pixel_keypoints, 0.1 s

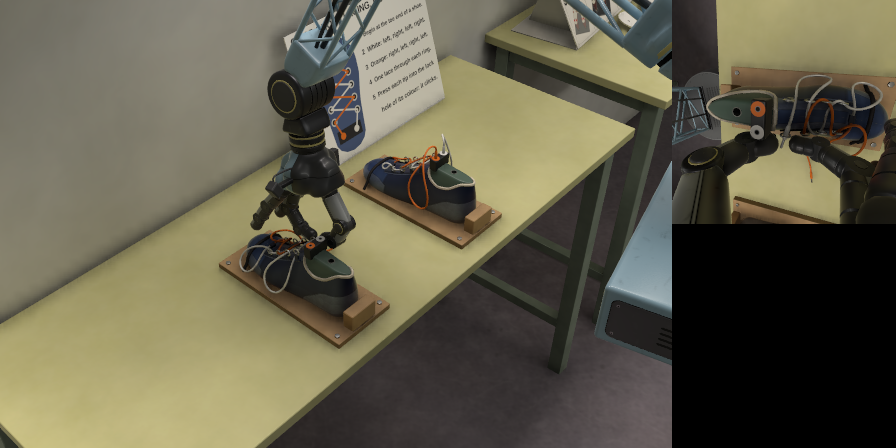R -29 28 1522, 9 88 46, -74 -25 63, 12, tips 0 -19 158, 30 125 157, 0 16 160, -30 124 157. Base. Camera 1087, -2 -77 -63

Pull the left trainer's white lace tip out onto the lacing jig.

R475429500488526501477520499t500502500m500498500r500500500 B500500500
